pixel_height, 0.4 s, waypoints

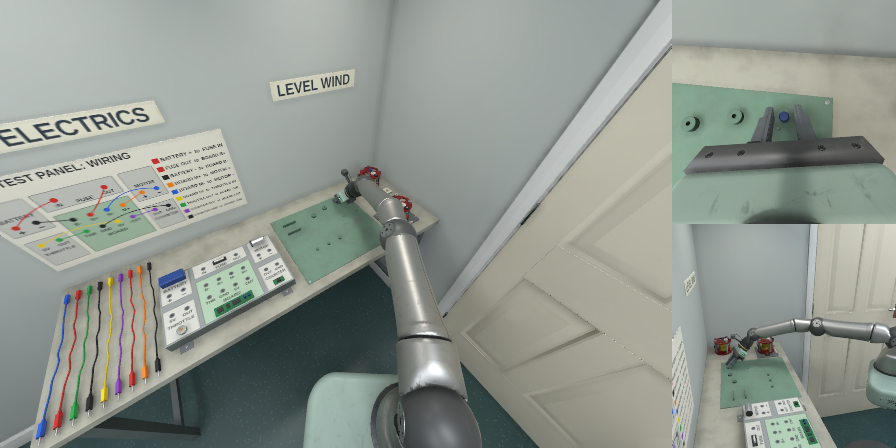R 6 697 863, -48 72 50, 71 0 70, 28. Head 2 45. Camera 719, 0 71 70, 100 0 0

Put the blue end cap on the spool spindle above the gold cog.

R336198019500500500500 E498499
